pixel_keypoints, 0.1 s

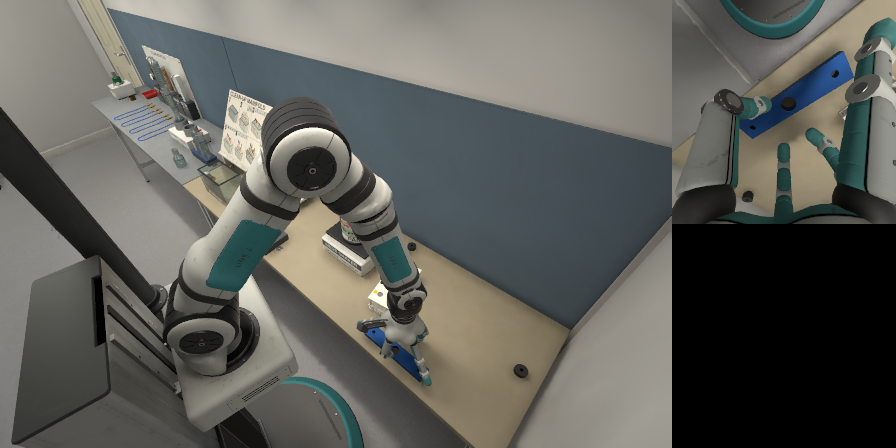R 170 317 847, 9 72 69, 71 -53 46, 59, tips 0 -37 147, 110 -36 132, 22 30 147, -22 30 146, -109 -35 132. Base. Camera 1696, -9 -72 -69

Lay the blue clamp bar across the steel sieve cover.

R565644507552695504572662508i504499496m500501500r499501500l497499496 B500500500
